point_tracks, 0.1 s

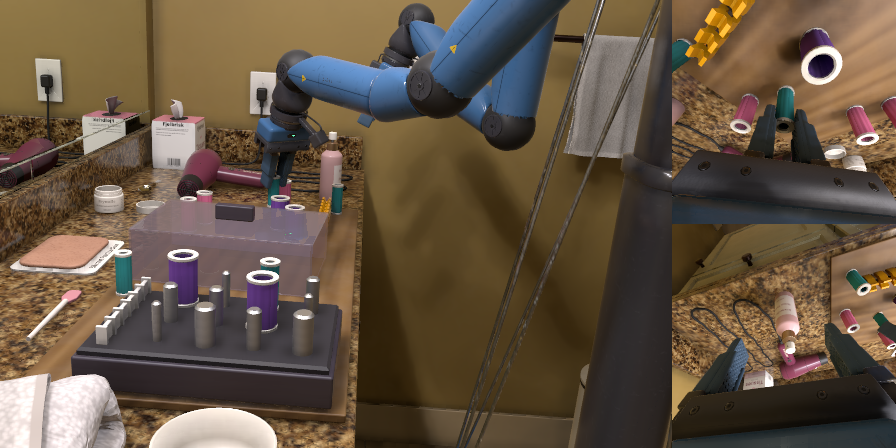R 71 -236 1479, -44 84 32, -16 28 -95, 94. L -121 -87 1307, -24 83 51, -80 13 -58, 23. Base. Camera 399, 6 -95 -29
0: (392.5, 66.0, 1.440)
1: (369.9, 112.6, 1.533)
2: (364.2, 119.4, 1.425)
10: (285.3, 122.4, 1.246)
11: (263.5, 179.1, 1.295)
12: (282.3, 177.1, 1.319)
base: (0.000, 0.000, 0.000)

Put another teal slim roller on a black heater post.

0: (392.7, 65.9, 1.440)
1: (370.0, 112.5, 1.533)
2: (364.3, 119.3, 1.425)
10: (285.9, 101.1, 1.214)
11: (264.9, 160.1, 1.264)
12: (280.0, 158.5, 1.285)
